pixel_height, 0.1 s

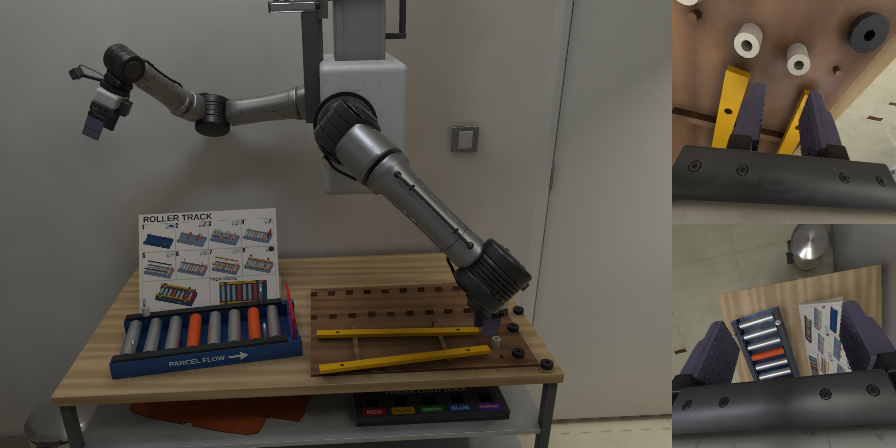R -590 271 1340, -50 87 -2, -3 0 100, 94. L 348 742 1146, 0 100 0, 23 0 -97, 34. Base. Camera 810, -1 37 93, 100 3 0

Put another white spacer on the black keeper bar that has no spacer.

R099127540 L492326067500500500500 B500500500
